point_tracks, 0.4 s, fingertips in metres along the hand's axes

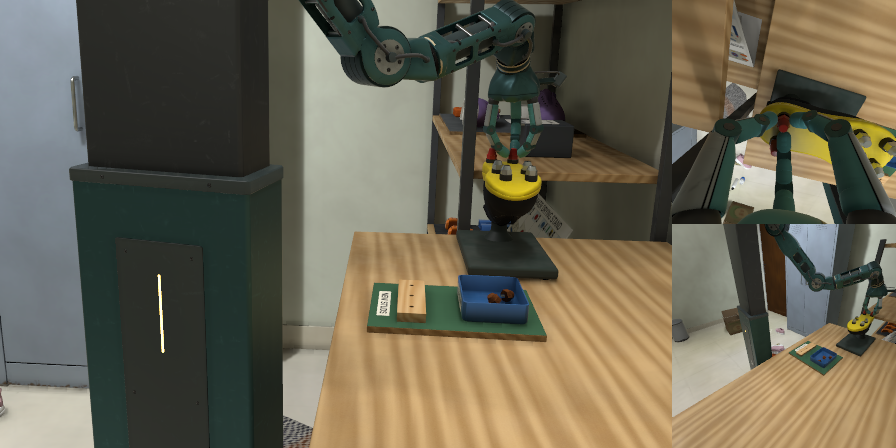R 335 -142 1332, 7 95 29, -31 30 -90, 18, tips 0 -18 153, 15 8 152, -15 9 152. Base. Camera 1207, 1 -97 -25
0: (513.0, 83.1, 1.297)
1: (513.8, 145.5, 1.350)
2: (512.0, 149.7, 1.315)
3 thumb: (0.000, -0.018, 0.153)
4 index: (0.015, 0.008, 0.152)
5 middle: (-0.015, 0.009, 0.152)
base: (0.000, 0.000, 0.000)

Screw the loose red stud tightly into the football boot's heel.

0: (512.9, 82.9, 1.297)
1: (505.2, 145.9, 1.349)
2: (521.1, 148.6, 1.316)
3 thumb: (0.000, -0.018, 0.152)
4 index: (0.015, 0.009, 0.152)
5 middle: (-0.016, 0.010, 0.153)
